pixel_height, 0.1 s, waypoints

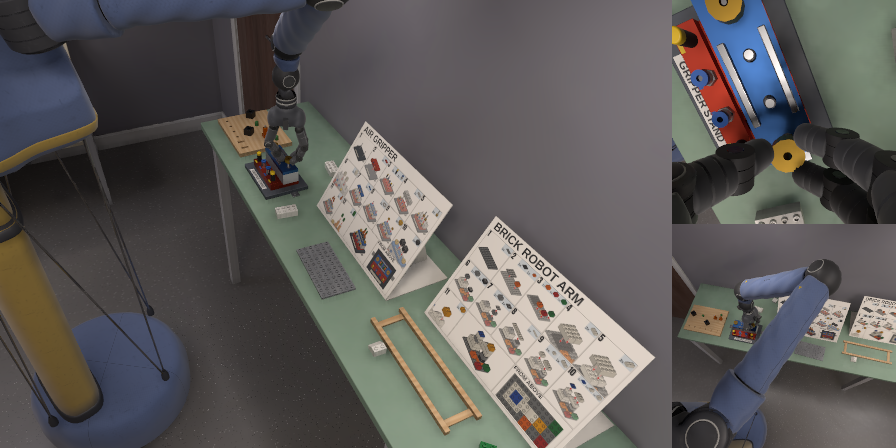R -119 889 1363, -1 100 2, 100 1 1, 14, tips 0 -19 176, 15 17 178, -15 18 177. Base. Camera 1004, 2 65 76, 100 -4 0

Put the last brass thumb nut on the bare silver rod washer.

R286158104500501499486t500509497i500492497m500492497 B500500500
